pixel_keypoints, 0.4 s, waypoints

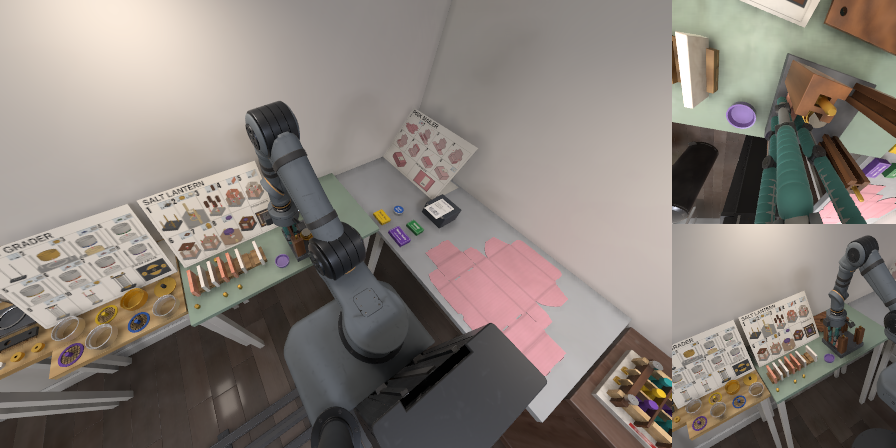R -183 53 918, -1 58 81, -1 -81 58, 26. Base. Camera 840, 0 -59 -81

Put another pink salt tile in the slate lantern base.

R450490495454526491455508499 B500500500
